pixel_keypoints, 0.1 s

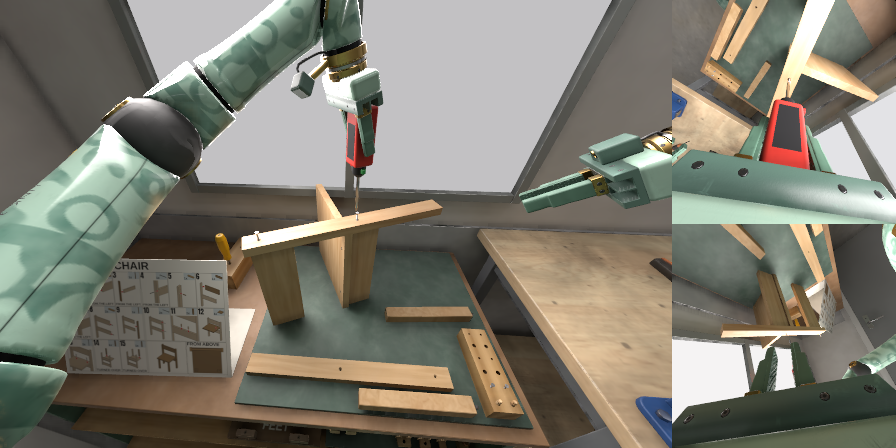R 309 -37 354, -71 33 62, -46 44 -77, 20. L 49 -152 431, 26 69 67, -43 -54 72, 42. Base. Head 16 37. Camera 649, 0 -80 -60

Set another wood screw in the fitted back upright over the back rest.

R813408499 L511275507518375498532387515 B500500500
